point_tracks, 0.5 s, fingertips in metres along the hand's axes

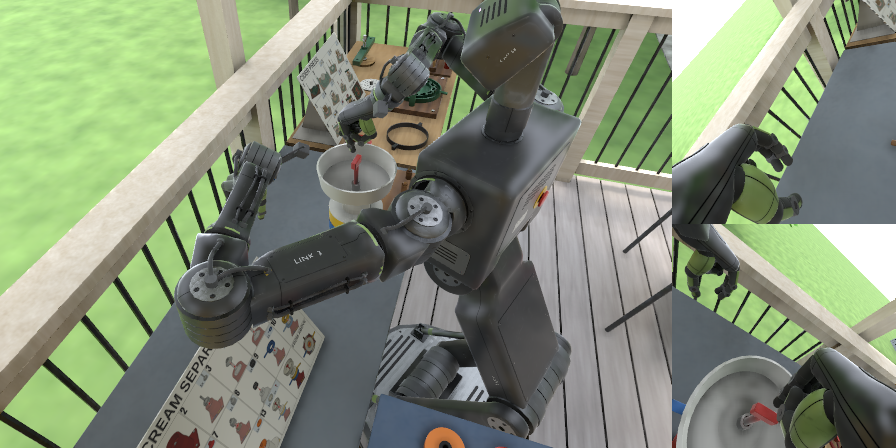R 42 -180 981, 0 69 72, -91 -30 29, 0, tips 21 44 80, 17 48 125, 6 44 75, -10 40 66, -23 38 60. L -184 -37 945, 2 70 72, 61 56 -56, 33, tips 15 -22 124, 23 -70 125, 6 -71 125, -10 -40 66, -21 -39 60. Base. Camera 964, -1 -69 -72
0: (354.3, 100.7, 0.895)
1: (356.7, 147.8, 0.978)
2: (348.9, 145.7, 0.984)
3 thumb: (0.021, 0.044, 0.080)
4 index: (0.017, 0.048, 0.125)
5 middle: (0.006, 0.044, 0.075)
6 ring: (-0.010, 0.040, 0.066)
7 little: (-0.023, 0.038, 0.060)
10: (244.9, 164.8, 0.859)
11: (259.9, 213.4, 0.930)
12: (248.2, 200.6, 0.960)
13 thumb: (0.015, -0.022, 0.124)
14 index: (0.023, -0.070, 0.125)
15 middle: (0.006, -0.071, 0.125)
16 ring: (-0.010, -0.040, 0.066)
17 little: (-0.021, -0.039, 0.060)
base: (0.000, 0.000, 0.000)

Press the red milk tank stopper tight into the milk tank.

0: (358.5, 101.8, 0.893)
1: (360.8, 148.8, 0.976)
2: (353.0, 146.8, 0.982)
3 thumb: (0.022, 0.045, 0.080)
4 index: (0.017, 0.047, 0.125)
5 middle: (0.006, 0.043, 0.075)
7 little: (-0.022, 0.038, 0.061)
10: (244.8, 164.8, 0.859)
11: (259.8, 213.4, 0.930)
12: (248.0, 200.7, 0.960)
15 middle: (0.006, -0.072, 0.125)
16 ring: (-0.010, -0.040, 0.065)
